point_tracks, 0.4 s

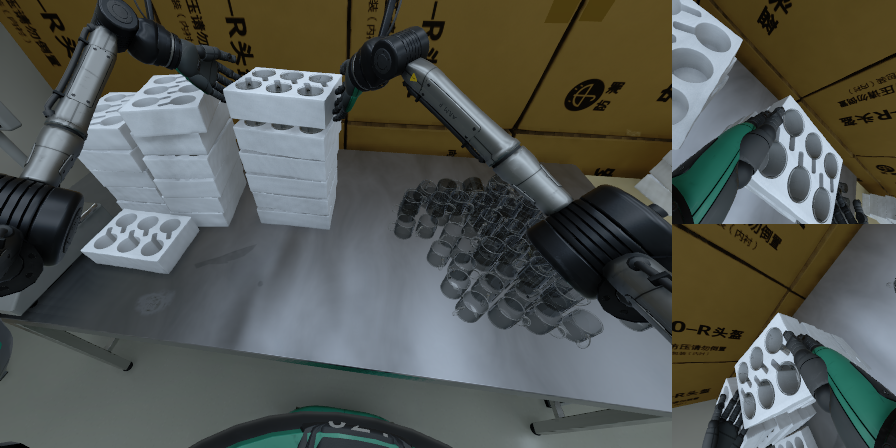R -52 -294 516, -92 -18 34, 35 -7 93, 29, tips 55 104 74, 27 142 97, 4 154 101, -17 144 99, -40 123 85. L -187 -325 553, 96 11 27, 25 18 -95, 30, tips 56 -104 74, 27 -144 97, 4 -153 102, -18 -144 98, -40 -122 87. Camera 626, 0 -68 -74
0: (366.7, 76.9, 0.475)
1: (303.7, 71.7, 0.493)
2: (314.6, 82.9, 0.539)
3: (0.055, 0.104, 0.074)
4: (0.027, 0.142, 0.097)
5: (0.004, 0.154, 0.101)
6: (-0.017, 0.144, 0.099)
7: (-0.040, 0.123, 0.085)
10: (186.8, 57.1, 0.521)
11: (247.6, 68.2, 0.529)
12: (249.3, 77.0, 0.577)
13: (0.056, -0.104, 0.074)
14: (0.027, -0.144, 0.097)
15: (0.004, -0.153, 0.102)
16: (-0.018, -0.144, 0.098)
17: (-0.040, -0.122, 0.087)

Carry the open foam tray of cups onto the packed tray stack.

0: (358.1, 81.1, 0.481)
1: (296.3, 74.6, 0.495)
2: (303.2, 82.4, 0.528)
3: (0.056, 0.104, 0.075)
4: (0.027, 0.138, 0.101)
5: (0.006, 0.127, 0.123)
6: (-0.016, 0.141, 0.102)
10: (194.5, 61.7, 0.528)
11: (253.4, 71.8, 0.534)
12: (255.6, 78.1, 0.568)
14: (0.027, -0.137, 0.104)
15: (0.005, -0.139, 0.115)
16: (-0.016, -0.134, 0.108)
17: (-0.040, -0.123, 0.084)
